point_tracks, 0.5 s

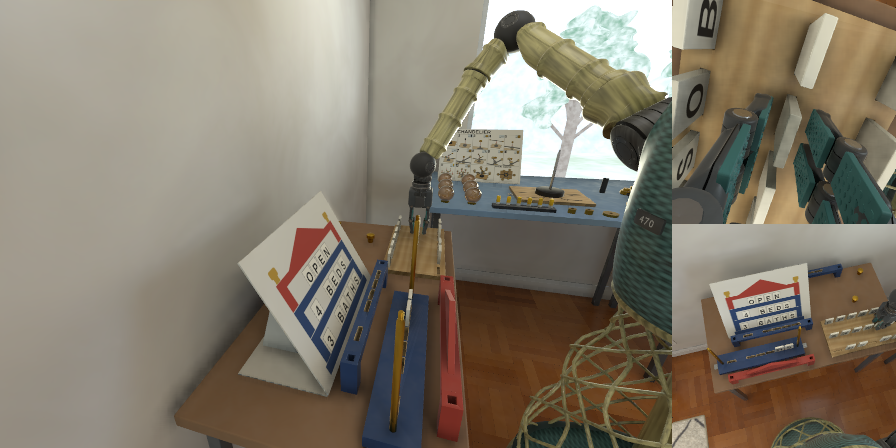R 305 11 1178, 4 92 39, 96 8 -27, 30. Camera 515, -2 -92 -39
0: (419.7, 194.8, 1.131)
1: (410.5, 225.3, 1.185)
2: (424.5, 226.4, 1.171)

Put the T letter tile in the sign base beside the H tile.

0: (419.9, 195.6, 1.133)
1: (414.7, 226.4, 1.182)
2: (420.4, 226.8, 1.177)
